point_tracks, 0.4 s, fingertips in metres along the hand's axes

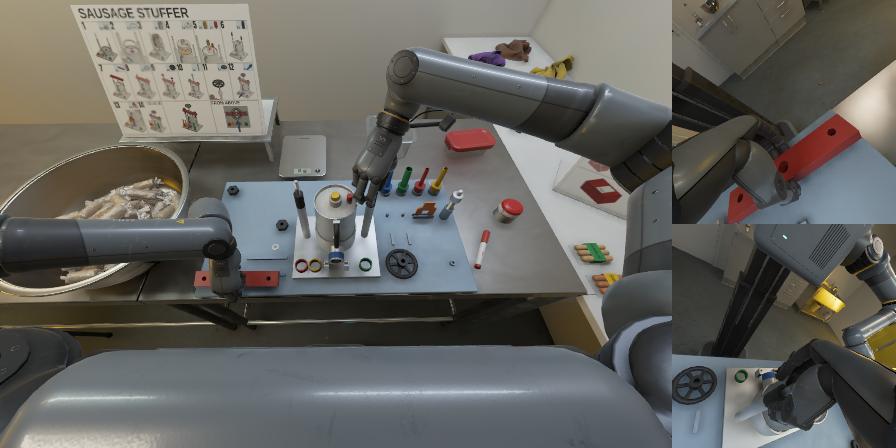R 85 -71 545, 0 52 85, -60 68 -42, 32, tips 17 22 124, 26 71 125, 6 71 125, -13 40 66. L -266 143 637, 0 26 96, -1 -96 26, 41, tips 17 -18 124, 26 -76 125, 6 -76 124, -13 -40 66. Base. Head 0 58. Camera 655, 0 -52 -85
0: (381.4, 150.5, 0.442)
1: (378.6, 184.7, 0.556)
2: (366.4, 199.1, 0.534)
3 thumb: (0.017, 0.022, 0.124)
4 index: (0.026, 0.071, 0.125)
5 middle: (0.006, 0.071, 0.125)
6 ring: (-0.013, 0.040, 0.066)
10: (212.1, 274.6, 0.521)
11: (235.6, 265.5, 0.645)
12: (233.3, 289.1, 0.629)
13 thumb: (0.017, -0.018, 0.124)
14 index: (0.026, -0.076, 0.125)
15 middle: (0.006, -0.076, 0.124)
16 ring: (-0.013, -0.040, 0.066)
base: (0.000, 0.000, 0.000)
head: (-0.008, 1.020)

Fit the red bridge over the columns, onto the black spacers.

0: (385.2, 132.3, 0.408)
1: (381.4, 172.7, 0.521)
2: (368.5, 187.6, 0.499)
10: (212.7, 274.9, 0.523)
11: (236.0, 266.5, 0.646)
12: (233.9, 288.2, 0.631)
13 thumb: (0.017, -0.021, 0.124)
14 index: (0.026, -0.072, 0.125)
